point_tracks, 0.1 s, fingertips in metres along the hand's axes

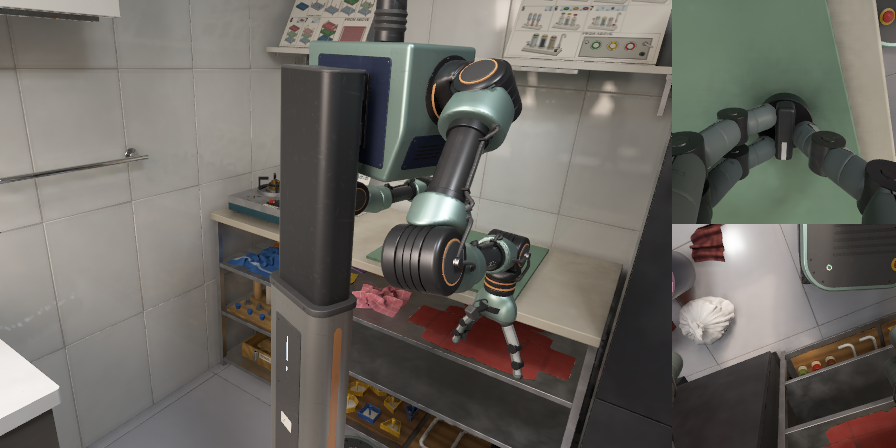R 318 270 993, -4 94 35, -58 -31 76, 126, tips 0 -75 146, 12 74 147, -12 74 147. L 277 103 1564, -5 94 34, -82 16 -54, 9, tips 0 14 146, 12 -12 148, -12 -12 147. Base. Camera 1446, 5 -94 -34
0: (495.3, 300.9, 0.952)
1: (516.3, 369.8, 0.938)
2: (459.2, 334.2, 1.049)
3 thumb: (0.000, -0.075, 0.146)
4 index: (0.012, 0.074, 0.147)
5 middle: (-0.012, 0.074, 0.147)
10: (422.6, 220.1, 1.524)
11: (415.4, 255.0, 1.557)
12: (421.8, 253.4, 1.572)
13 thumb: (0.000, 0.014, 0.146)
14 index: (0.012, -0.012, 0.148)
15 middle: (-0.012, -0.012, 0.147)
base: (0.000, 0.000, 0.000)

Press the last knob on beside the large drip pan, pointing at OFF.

0: (495.3, 300.9, 0.952)
1: (516.4, 369.8, 0.938)
2: (459.3, 334.3, 1.049)
10: (422.6, 220.3, 1.524)
11: (416.4, 254.9, 1.559)
12: (420.8, 253.7, 1.570)
13 thumb: (0.000, 0.000, 0.139)
14 index: (0.012, -0.002, 0.143)
15 middle: (-0.012, -0.002, 0.142)
